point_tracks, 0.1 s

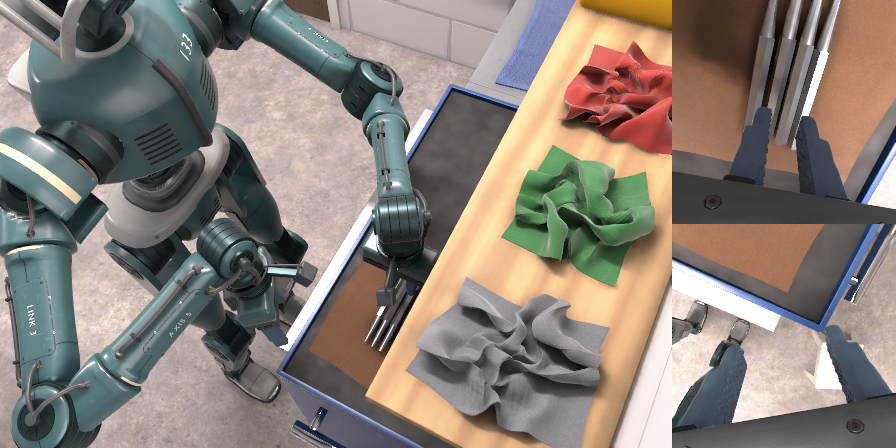R -89 145 992, 24 55 80, 14 80 -59, 61. L 110 97 1056, 12 50 86, -86 -38 34, 21. Base. Camera 1417, -12 -50 -86
0: (250.0, 279.9, 0.897)
1: (274.9, 294.7, 1.017)
2: (279.3, 341.5, 0.968)
10: (399.8, 248.6, 0.953)
11: (391.2, 277.5, 1.063)
12: (413.5, 287.8, 1.049)
base: (0.000, 0.000, 0.000)

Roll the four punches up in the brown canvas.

0: (256.8, 280.4, 0.901)
1: (276.9, 296.7, 1.021)
2: (287.9, 338.0, 0.976)
10: (397.4, 245.7, 0.956)
11: (389.0, 274.8, 1.066)
12: (411.2, 285.0, 1.052)
